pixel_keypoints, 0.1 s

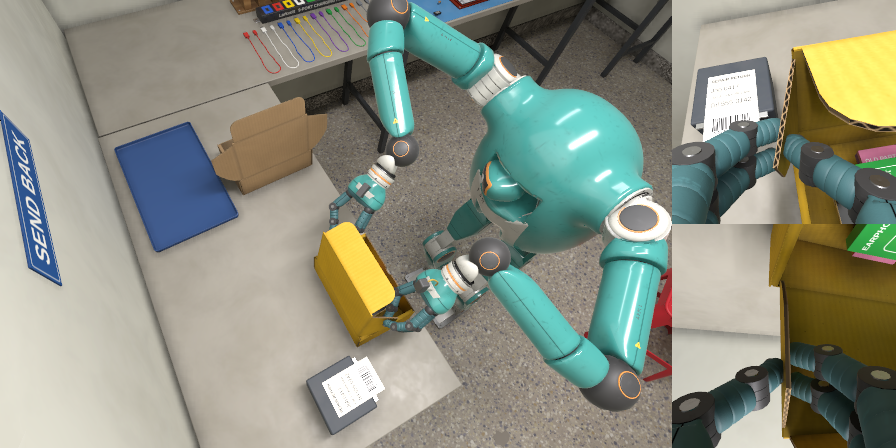R 0 15 886, -62 75 23, 70 66 -27, 0, tips 0 -6 144, 12 9 146, -12 7 146. L 114 197 791, -72 58 37, -33 -76 56, 0, tips 0 7 144, 12 -7 146, -12 -8 146. Base. Camera 956, 5 -48 -88

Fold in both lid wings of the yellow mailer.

R540459499499506501506518496t500518490i500487494m500484492 L596581519550627508555639509t500482490i500515492m500518492 B500500500
